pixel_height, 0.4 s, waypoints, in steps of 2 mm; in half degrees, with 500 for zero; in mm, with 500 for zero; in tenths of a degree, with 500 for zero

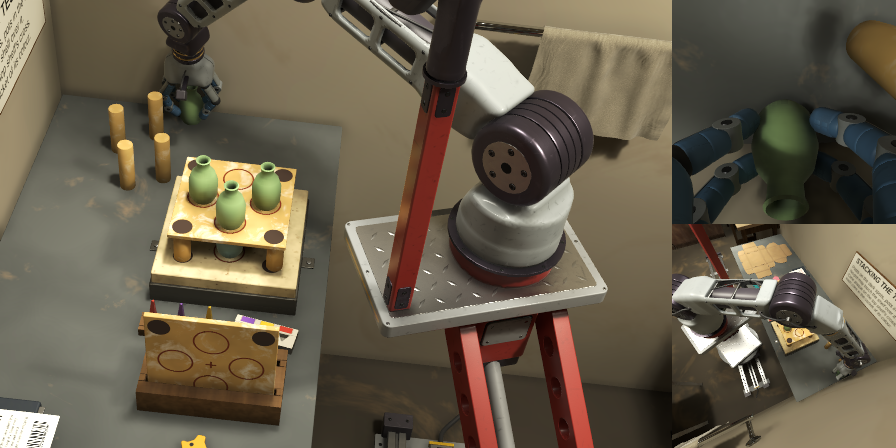R -168 1254 1563, 1 98 22, -100 0 6, 34, tips 19 -24 147, 18 26 146, -18 25 147, -18 -24 147. Base. Camera 2054, 7 70 71, 100 -9 0

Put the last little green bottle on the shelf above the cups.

R191103400500501500482t500509497i500489497m500488496r500511496 B500499500
